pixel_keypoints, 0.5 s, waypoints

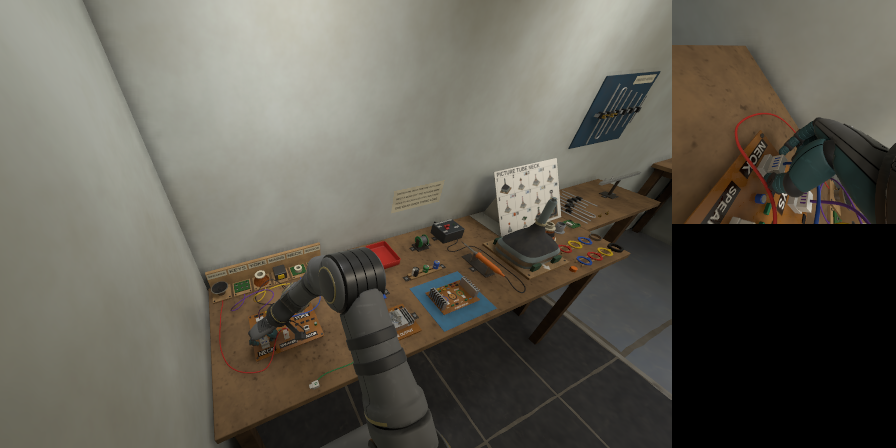R -212 345 788, -8 67 74, -94 20 -28, 17, tips 13 18 104, 13 60 105, 6 37 61. Base. Camera 1544, 0 -81 -59

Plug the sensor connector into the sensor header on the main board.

R429641434436678416425678423t500500500i500500500m500500501 B500500500
